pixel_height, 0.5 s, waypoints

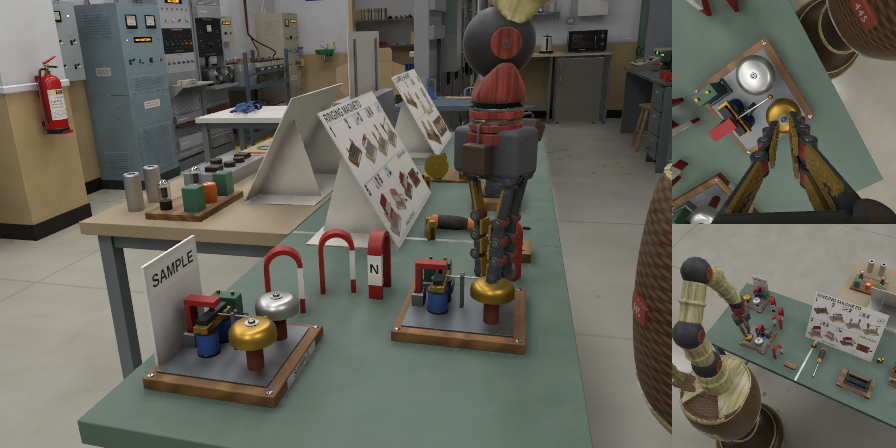R 190 293 718, 0 100 0, 67 0 -74, 13. Base. Camera 400, -1 31 95, 100 5 0

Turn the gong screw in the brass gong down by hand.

R496262108500369499500 B500500500
